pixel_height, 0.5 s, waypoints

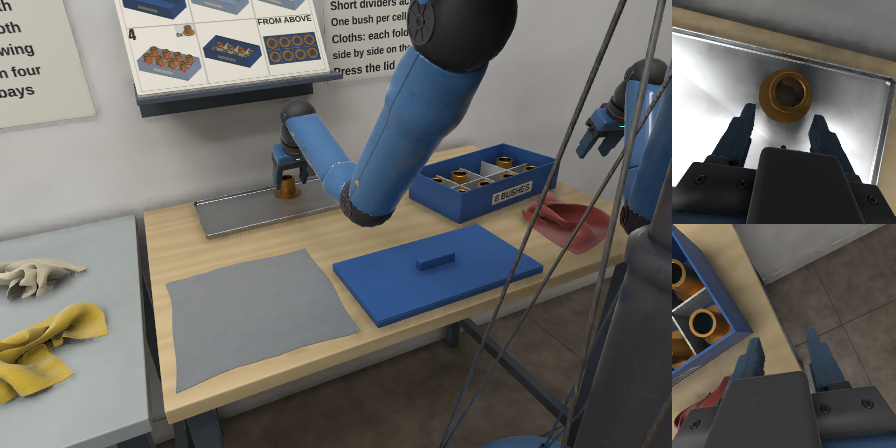R 617 390 1067, -6 87 49, 99 0 13, 48. L -143 443 1097, -21 87 45, 90 0 43, 62. Base. Camera 500, -2 47 88, 100 5 0

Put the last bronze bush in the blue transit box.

R592149110 L285177048501500501500 B500500500
